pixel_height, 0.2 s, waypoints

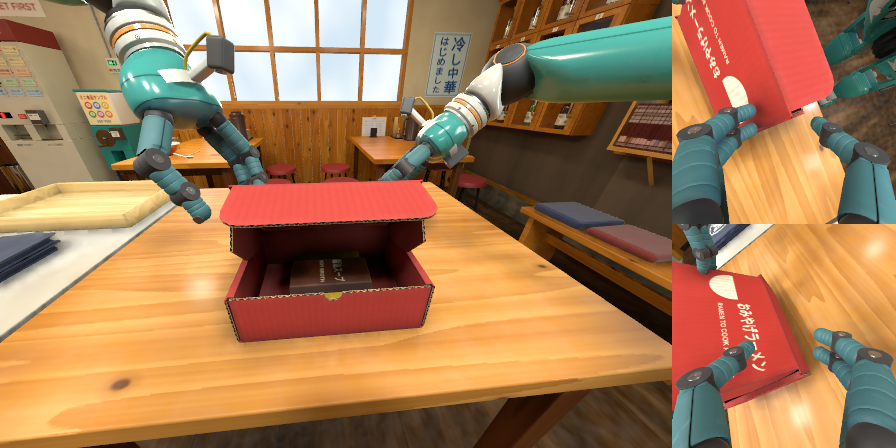R 73 130 353, -72 69 -8, 23 34 91, 65, tips 0 -42 145, 12 40 146, -12 41 147. L -122 95 236, 40 88 -28, -32 -15 -93, 60, tips 0 39 145, 12 -38 146, -12 -38 146. Base. Head -9 29. Camera 265, 0 48 88, 100 0 0

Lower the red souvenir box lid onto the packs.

R356202114468515506501t500500500i500500500m500501499 L233178195482496503501t500500500i500501500 B500500500
